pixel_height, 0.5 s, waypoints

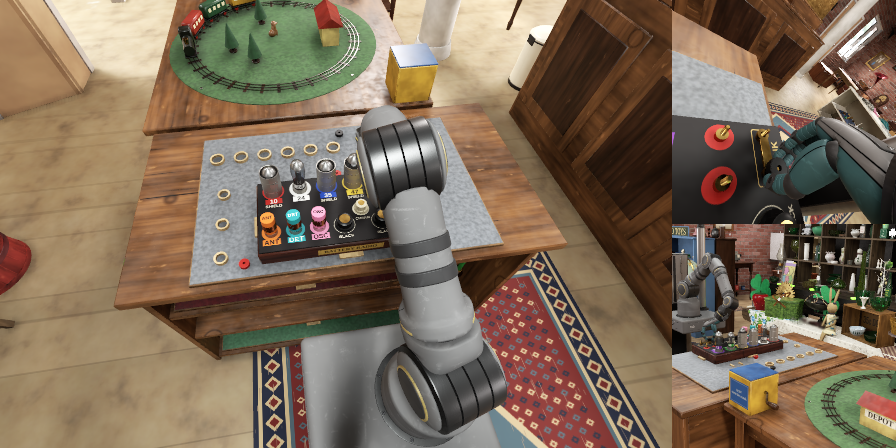R 175 636 460, 3 100 2, 79 -1 -62, 19, tips 13 21 105, 17 52 105, 4 53 105. Base. Head -9 56. Camera 726, 0 83 56, 100 0 0

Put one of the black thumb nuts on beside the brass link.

R407211090499475500508t500495500i500505500m500504500 B500500500
